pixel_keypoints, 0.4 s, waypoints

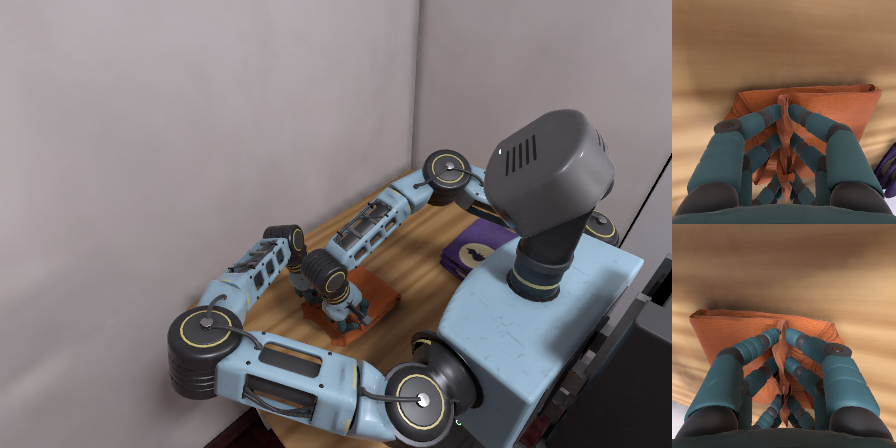R 36 219 827, 27 59 76, -69 67 -28, 1, tips 18 -10 131, 19 7 131, -19 6 131, -19 -11 133. L -39 173 894, 32 63 71, 69 -67 28, 2, tips 19 10 130, 19 -8 130, -19 -8 131, -19 10 132. Base. Camera 737, -9 -77 -63

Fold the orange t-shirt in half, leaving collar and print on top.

R500609502515639501511646503t500533477i500458463m500457461r500547460 L465567503485602501481607504t500470480i500542465m500542463r500455460 B500500500
